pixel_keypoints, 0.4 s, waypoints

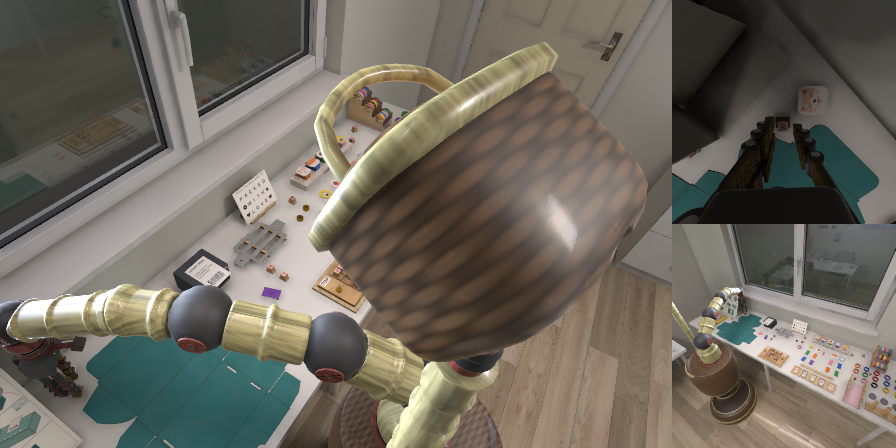R -644 382 994, -6 69 72, -25 -71 66, 27. Base. Camera 1085, 7 -69 -72

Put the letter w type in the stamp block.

R217706512236753511239725511 B500500500
